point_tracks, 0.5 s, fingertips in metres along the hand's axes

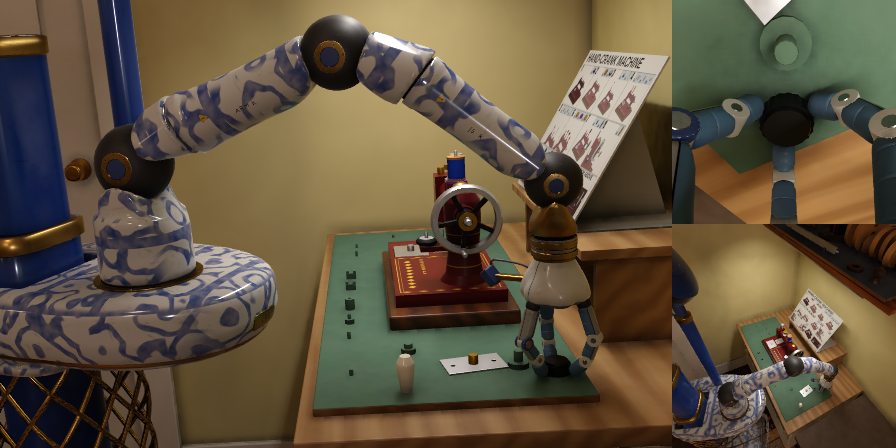R 300 188 1093, 8 97 23, 88 -17 45, 36, tips 0 -25 146, 24 14 146, -22 13 148. Base. Camera 482, -7 -97 -23
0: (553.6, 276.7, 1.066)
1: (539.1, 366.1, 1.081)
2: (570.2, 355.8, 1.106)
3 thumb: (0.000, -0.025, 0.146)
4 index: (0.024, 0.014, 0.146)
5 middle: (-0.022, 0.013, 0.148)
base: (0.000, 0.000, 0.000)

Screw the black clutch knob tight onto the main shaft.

0: (553.2, 277.8, 1.067)
1: (543.1, 365.2, 1.086)
2: (563.9, 358.4, 1.103)
3 thumb: (0.000, -0.012, 0.141)
4 index: (0.009, 0.005, 0.139)
5 middle: (-0.004, 0.002, 0.138)
